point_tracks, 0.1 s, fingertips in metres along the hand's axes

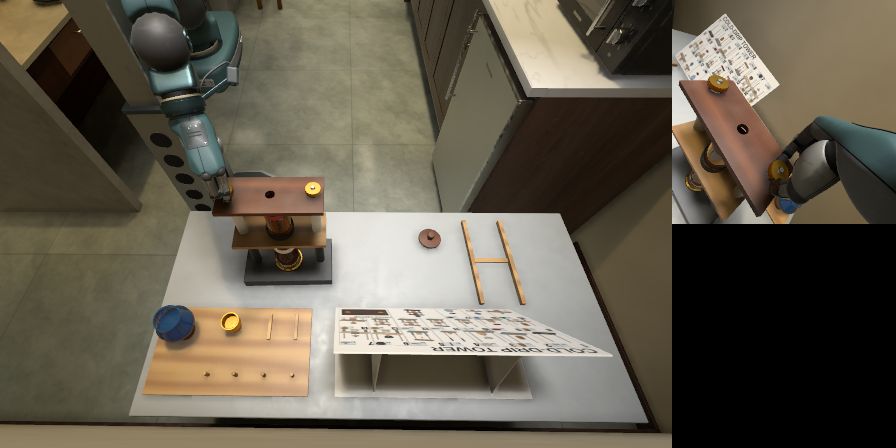R -201 -62 588, 1 54 84, 30 80 -51, 11, tips 9 28 125, 17 64 125, 7 45 69. Base. Camera 787, -1 -53 -85
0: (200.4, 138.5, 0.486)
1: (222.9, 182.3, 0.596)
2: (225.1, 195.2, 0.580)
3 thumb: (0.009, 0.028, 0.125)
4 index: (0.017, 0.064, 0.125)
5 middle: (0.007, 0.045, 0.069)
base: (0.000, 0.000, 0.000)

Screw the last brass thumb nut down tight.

0: (199.1, 138.3, 0.486)
1: (221.9, 182.3, 0.595)
2: (224.0, 194.9, 0.579)
3 thumb: (0.016, 0.026, 0.124)
4 index: (0.014, 0.068, 0.125)
5 middle: (0.007, 0.044, 0.069)
